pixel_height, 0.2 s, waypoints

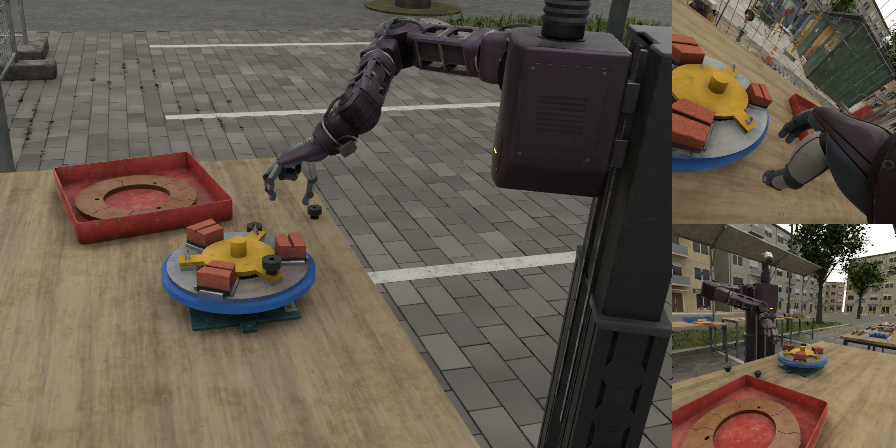R -65 513 1213, -13 99 -2, -99 -13 6, 48, tips 13 9 104, 20 69 105, 5 70 105, -9 34 55, -18 33 50. Base. Camera 651, 2 42 91, 100 -4 0

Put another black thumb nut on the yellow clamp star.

R296184139500510496500t500500500i500499500m500501500r500500500l499500499 B500500500
